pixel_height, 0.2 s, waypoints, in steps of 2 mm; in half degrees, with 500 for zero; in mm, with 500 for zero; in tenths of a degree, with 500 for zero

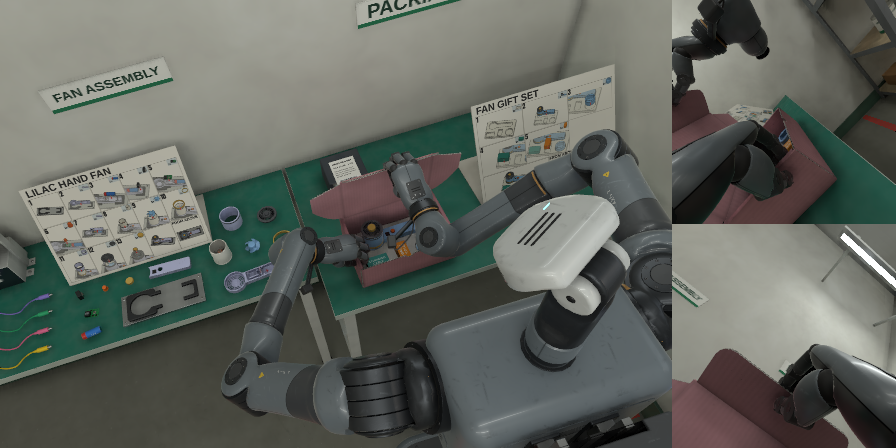R 34 932 809, -27 47 84, -15 -88 44, 0, tips 17 39 122, 24 52 124, 6 53 124, -13 54 121. L -68 1160 697, 23 94 25, -93 29 -23, 4, tips 17 -43 122, 25 -63 124, 6 -63 124, -14 -64 121. Base. Camera 2004, -8 81 58, 99 10 0

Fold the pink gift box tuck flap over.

R391174527513500505501t504527487i499483492m500492496r500493497 L354261422500500500496t504474486i499513496m500510496r500505498 B500500500
